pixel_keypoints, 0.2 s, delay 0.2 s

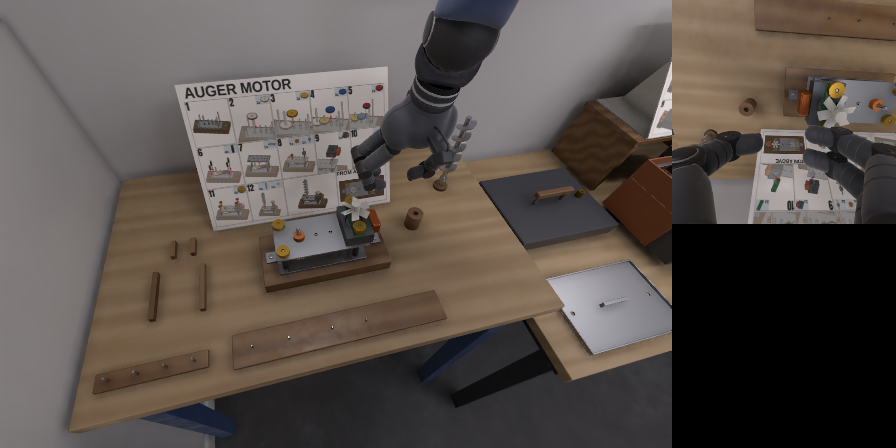R 106 -83 576, -12 48 87, -97 14 -21, 47, tips 0 -36 160, 15 33 160, -15 34 160. Base. Camera 588, 4 -60 -80

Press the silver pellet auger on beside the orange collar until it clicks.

R641359578616400581589404583t500501499i500500500m500500500 B500500500
